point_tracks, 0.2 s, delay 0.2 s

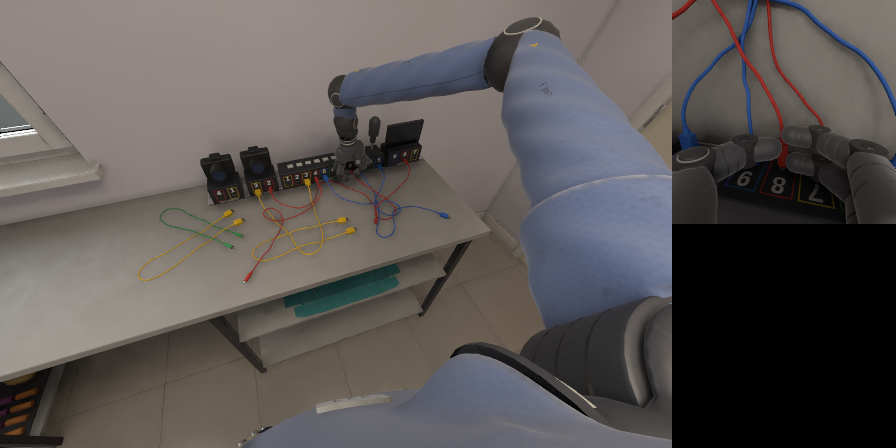R 68 -199 1059, 14 50 86, -94 33 -4, 1, tips 0 -14 159, 15 7 160, -15 13 160. Base. Head -19 49. Camera 710, 0 -65 -76
0: (349.0, 152.7, 0.956)
1: (354.3, 173.3, 1.059)
2: (349.3, 175.0, 1.058)
3: (0.000, -0.014, 0.159)
4: (0.015, 0.007, 0.160)
5: (-0.015, 0.013, 0.160)
base: (0.000, 0.000, 0.000)
head: (-0.325, 0.851)

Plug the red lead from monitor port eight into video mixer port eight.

0: (347.7, 150.5, 0.963)
1: (352.9, 171.3, 1.066)
2: (348.3, 172.8, 1.065)
3: (0.000, 0.008, 0.143)
4: (0.015, -0.011, 0.149)
5: (-0.015, -0.006, 0.149)
